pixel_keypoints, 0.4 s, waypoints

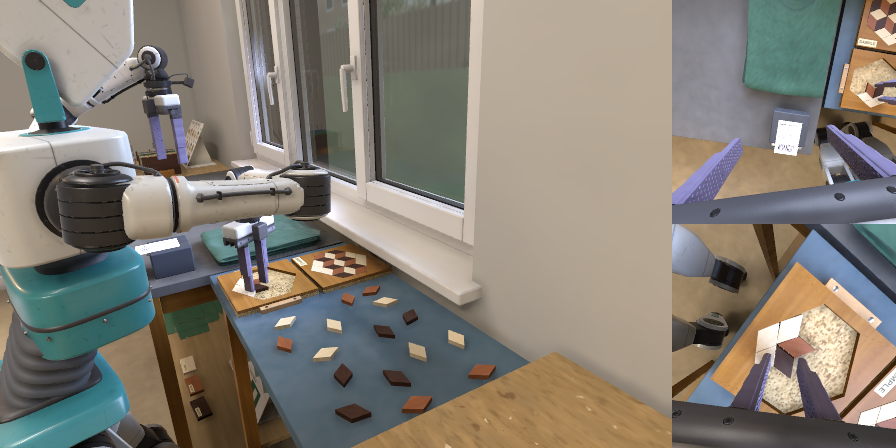R -197 144 1075, 6 94 33, 55 -31 78, 40. L -459 -187 1210, 6 94 33, 69 19 -69, 128. Base. Camera 505, -6 -94 -33

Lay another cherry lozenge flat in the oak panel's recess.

R419510465416586469435573465 B500500500
